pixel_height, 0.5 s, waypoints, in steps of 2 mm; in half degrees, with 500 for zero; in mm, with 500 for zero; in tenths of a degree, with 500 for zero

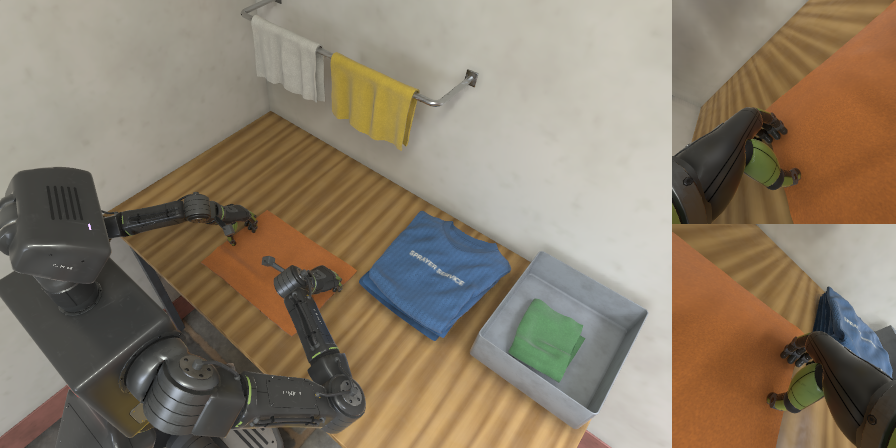R -50 1102 680, 0 100 2, 65 -1 76, 58, tips 15 10 125, 21 84 125, 4 83 126, -13 84 122, -28 86 109. L -288 1101 885, 0 100 -1, -67 0 -74, 58, tips 15 -10 124, 21 -84 125, 4 -83 125, -13 -84 122, -28 -86 110. Base. Camera 1924, 0 76 65, 100 0 0

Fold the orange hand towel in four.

R318293408500500500499t500500500i500500500m500500500r500501500l500501500 L243235409500500500499t500501500i500500500m500500500r500499500l500501500 B500500500
